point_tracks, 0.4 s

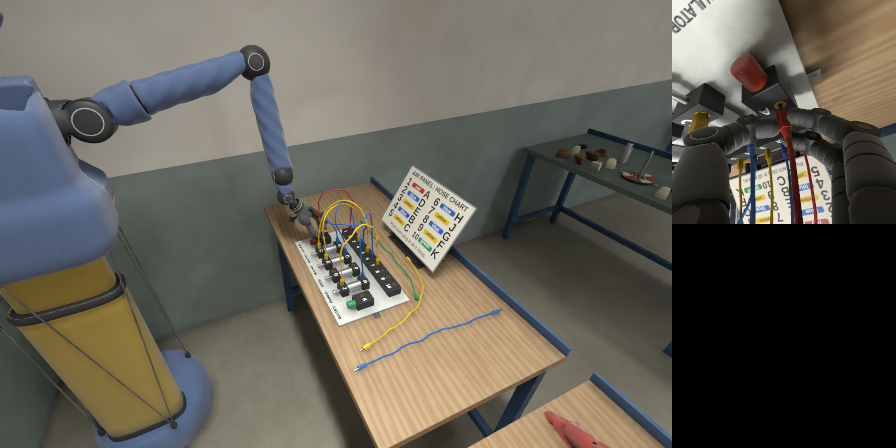R -60 32 1585, 59 58 57, 9 -74 66, 4, tips 0 -16 159, 15 13 160, -15 8 159. Base. Camera 1847, -2 -82 -57
0: (306.1, 214.8, 1.517)
1: (322.0, 231.8, 1.577)
2: (322.6, 227.9, 1.593)
3: (0.000, -0.016, 0.159)
4: (0.015, 0.013, 0.160)
5: (-0.015, 0.008, 0.159)
base: (0.000, 0.000, 0.000)

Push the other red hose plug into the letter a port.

0: (306.1, 214.9, 1.517)
1: (321.9, 231.6, 1.578)
2: (322.5, 228.2, 1.592)
3: (0.000, -0.015, 0.158)
4: (0.015, 0.009, 0.158)
5: (-0.015, 0.009, 0.159)
